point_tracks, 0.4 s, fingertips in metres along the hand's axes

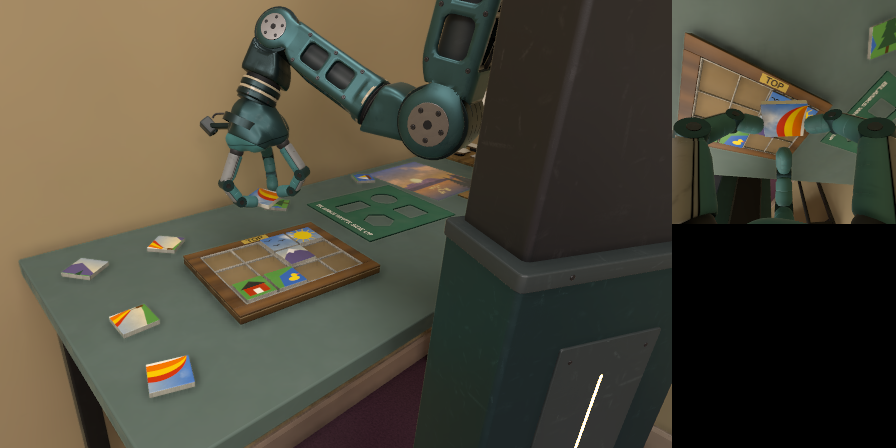R -101 -41 757, 14 87 47, 81 -38 46, 41, tips 0 -34 138, 29 17 139, -17 10 132. Base. Camera 376, 4 -91 -42
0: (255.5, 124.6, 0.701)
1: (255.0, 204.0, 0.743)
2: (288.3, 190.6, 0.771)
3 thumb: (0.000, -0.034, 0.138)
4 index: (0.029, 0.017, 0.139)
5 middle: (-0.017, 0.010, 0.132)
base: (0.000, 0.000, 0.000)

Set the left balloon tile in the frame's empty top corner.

0: (228.1, 142.8, 0.684)
1: (227.7, 223.7, 0.718)
2: (258.0, 217.4, 0.730)
3 thumb: (0.000, -0.023, 0.133)
4 index: (0.017, 0.009, 0.132)
